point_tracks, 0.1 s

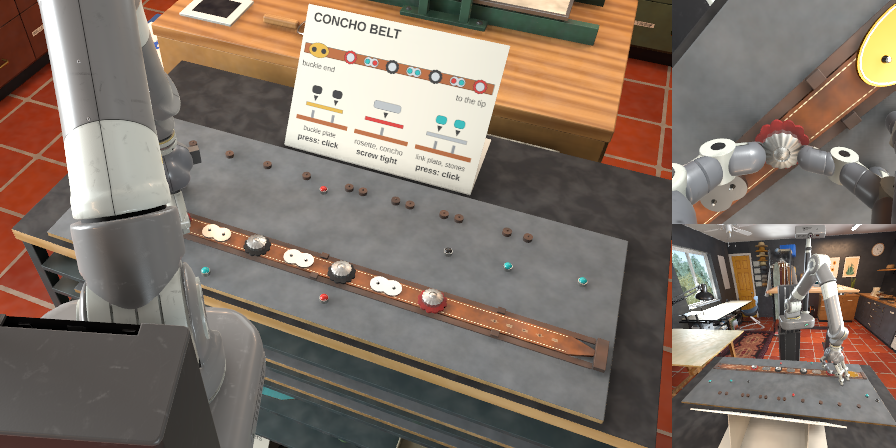R -306 -16 1289, -1 68 73, -37 -68 63, 26, tips 0 -27 158, 30 99 175, 0 21 160, -30 95 176. Base. Camera 958, 1 -69 -73
0: (164.6, 168.3, 1.202)
1: (178.5, 222.7, 1.275)
2: (173.2, 206.8, 1.304)
3: (0.000, -0.027, 0.158)
4: (0.030, 0.099, 0.175)
5: (0.000, 0.021, 0.160)
6: (-0.030, 0.095, 0.176)
base: (0.000, 0.000, 0.000)

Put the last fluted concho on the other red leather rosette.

0: (164.5, 168.5, 1.202)
1: (177.4, 220.2, 1.279)
2: (173.9, 209.5, 1.299)
3: (0.000, -0.023, 0.156)
4: (0.030, 0.098, 0.175)
5: (0.000, 0.016, 0.157)
